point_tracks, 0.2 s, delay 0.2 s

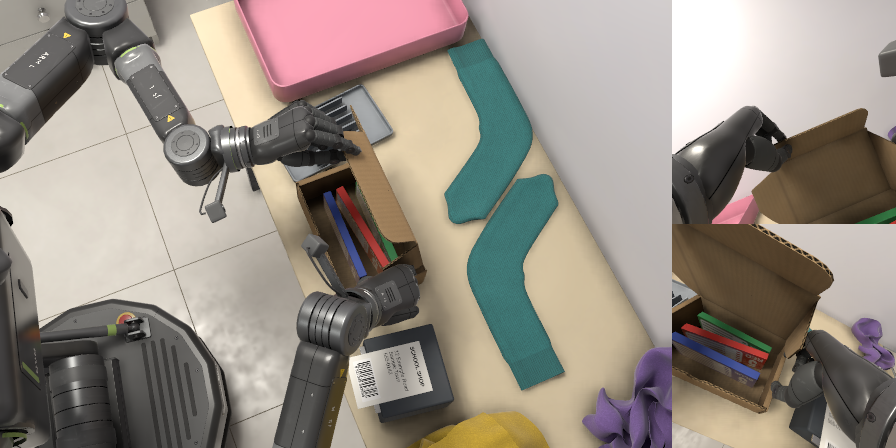R 69 96 1161, -9 12 99, 92 -37 13, 26, tips 16 24 123, 14 86 125, 6 44 73, -10 41 64, -21 40 58. L 17 -102 1084, 88 17 44, -47 48 74, 0, tips 17 -45 121, 16 -57 126, 6 -45 63, -10 -43 56, -22 -42 51. Base. Camera 1206, 0 -35 -94
0: (392.5, 282.1, 1.042)
1: (366.1, 291.0, 1.158)
2: (393.4, 279.7, 1.164)
3: (0.016, 0.024, 0.123)
4: (0.014, 0.086, 0.125)
5: (0.006, 0.044, 0.073)
6: (-0.010, 0.041, 0.064)
7: (-0.021, 0.040, 0.058)
10: (270.2, 133.1, 1.031)
11: (343.6, 155.9, 1.092)
12: (350.3, 148.2, 1.077)
13: (0.017, -0.045, 0.121)
14: (0.016, -0.057, 0.126)
15: (0.006, -0.045, 0.063)
16: (-0.010, -0.043, 0.056)
17: (-0.022, -0.042, 0.051)
base: (0.000, 0.000, 0.000)

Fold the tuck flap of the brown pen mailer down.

0: (390.7, 284.0, 1.062)
1: (359.1, 295.7, 1.175)
2: (393.0, 281.8, 1.185)
3: (0.015, 0.010, 0.124)
4: (0.015, 0.083, 0.125)
7: (-0.021, 0.040, 0.057)
10: (272.5, 158.5, 1.105)
11: (350.1, 167.7, 1.142)
12: (353.4, 161.1, 1.125)
13: (0.018, -0.059, 0.115)
14: (0.021, -0.031, 0.115)
15: (0.006, -0.045, 0.062)
16: (-0.010, -0.044, 0.056)
